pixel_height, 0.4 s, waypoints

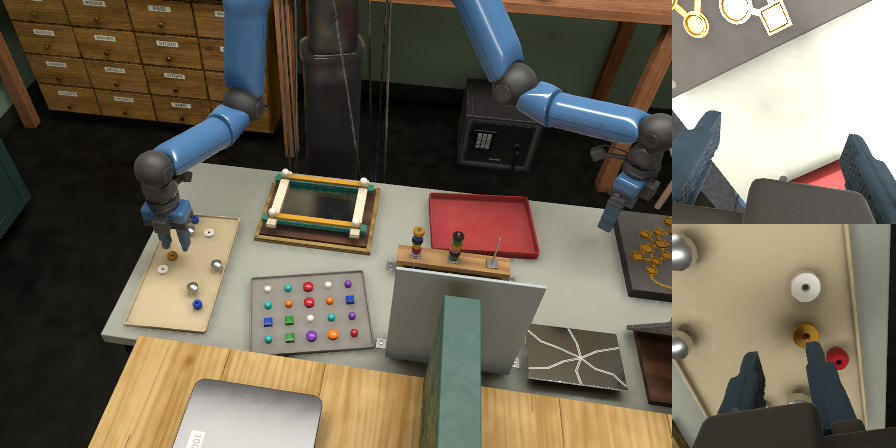R -359 1018 888, 1 100 0, -99 1 17, 34. L 627 941 911, 0 100 0, -71 0 -71, 94. Base. Camera 1078, 0 73 68, 100 0 0

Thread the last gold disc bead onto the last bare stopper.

R167243054500499501500 L616212137500500500500 B500500500
